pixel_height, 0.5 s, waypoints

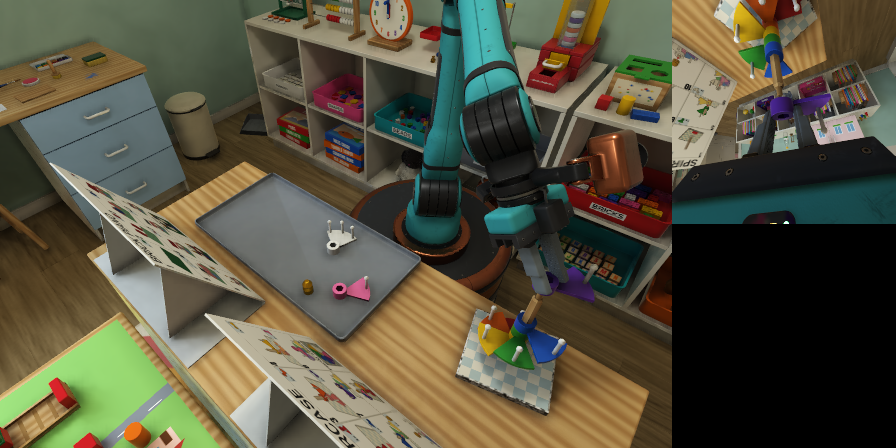R 273 452 339, 33 78 -54, 85 1 53, 26. Camera 688, -4 69 72, 100 6 0

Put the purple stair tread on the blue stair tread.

R541295199500500500474
